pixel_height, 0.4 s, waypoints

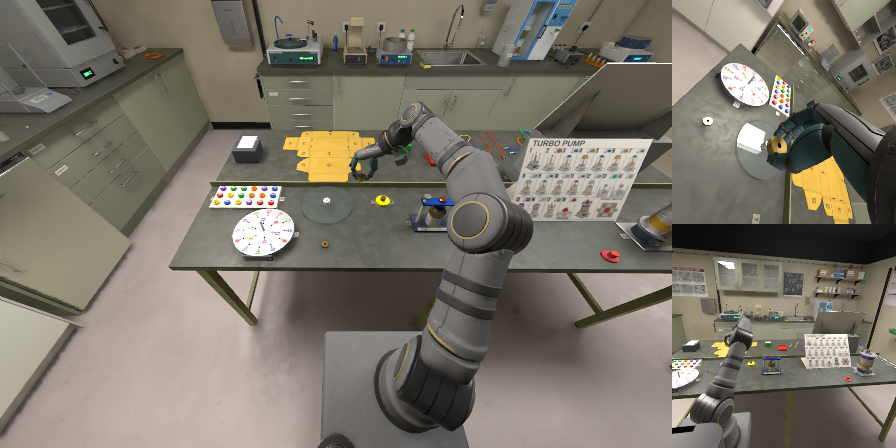R 81 431 554, -5 100 2, -94 -5 34, 20, tips 12 23 104, 21 56 105, 5 56 105. Base. Head 0 50. Camera 687, 0 77 64, 100 0 0

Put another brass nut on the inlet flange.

R361175256500501500486t501511497i498495498m500495498 B497392500 E503500
